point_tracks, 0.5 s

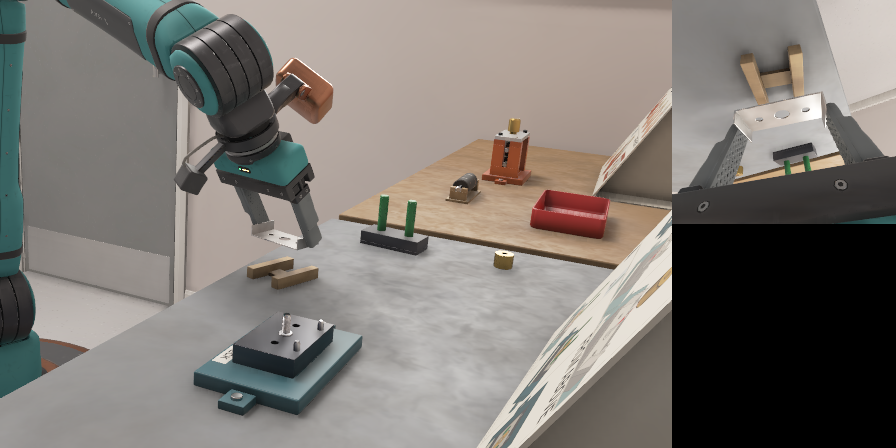R -62 4 882, 25 75 62, -78 -22 58, 75. Camera 307, 8 -96 -26
0: (253.3, 146.4, 0.808)
1: (314.1, 235.3, 0.855)
2: (256.4, 217.7, 0.910)

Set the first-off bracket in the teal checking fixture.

0: (244.0, 145.1, 0.771)
1: (307.3, 241.8, 0.802)
2: (266.7, 222.6, 0.867)
